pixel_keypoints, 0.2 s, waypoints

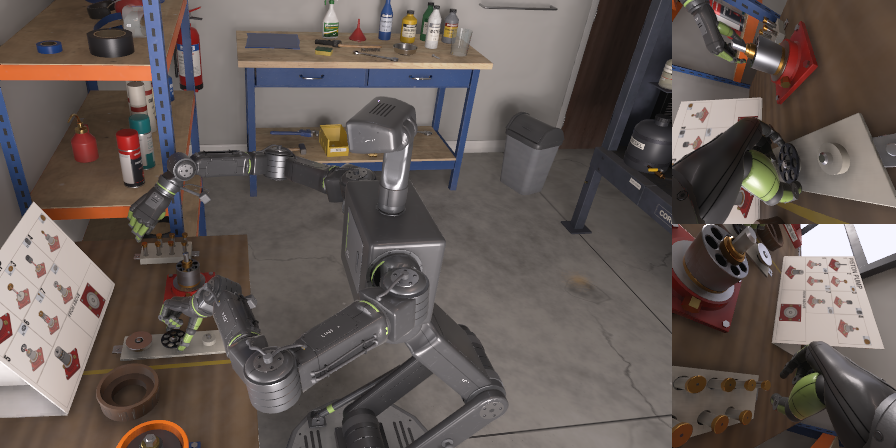R -536 29 1556, -47 64 61, -34 50 -80, 14, tips 15 26 124, 16 67 125, 6 44 75, -10 40 66, -22 39 60. L -382 268 1326, -46 86 23, 56 49 -67, 38, tips 15 -10 124, 15 -83 125, 6 -44 74, -10 -40 66, -21 -39 59. Base. Camera 992, 6 -84 -54

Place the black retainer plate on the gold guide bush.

R320472500313508502304520498t500500501i500500500m500500500r500500500l500500500 L360604500343674504336658496t501490500i501510500m500499497r499500497l500500497
